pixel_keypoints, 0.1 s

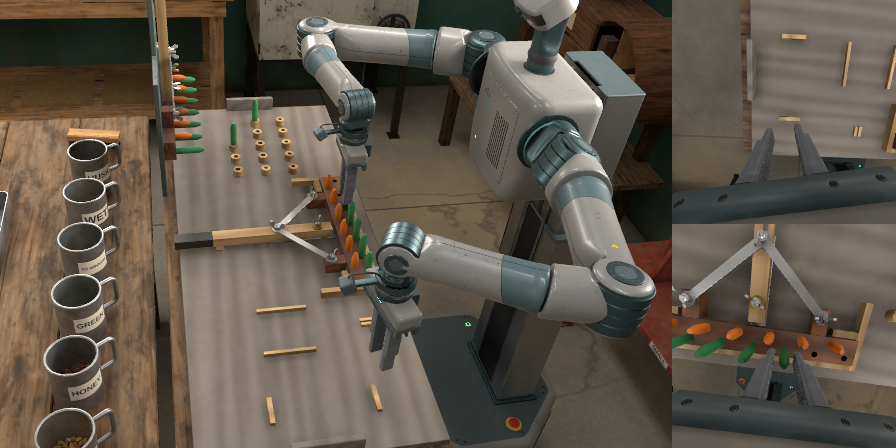R 25 -73 1820, -8 76 64, -20 -64 74, 30. L 82 237 1324, -8 76 65, -39 -62 68, 34. Base. Camera 1204, 8 -76 -64

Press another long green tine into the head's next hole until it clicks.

R514390496511459496507441496 L553625500 B500500500
